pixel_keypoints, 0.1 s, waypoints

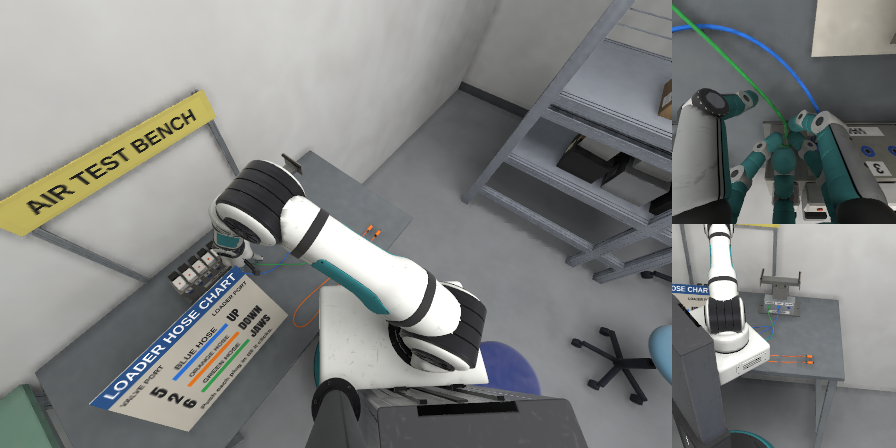R -356 126 948, -21 30 93, -97 -16 -17, 46, tips 0 -60 146, 21 -7 147, 10 8 149, 12 -17 93, -8 -4 146. Base. Camera 1796, 0 -48 -87

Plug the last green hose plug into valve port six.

R399539498412552496397549500i499501499m494498498r500500501l505505496 B500500500
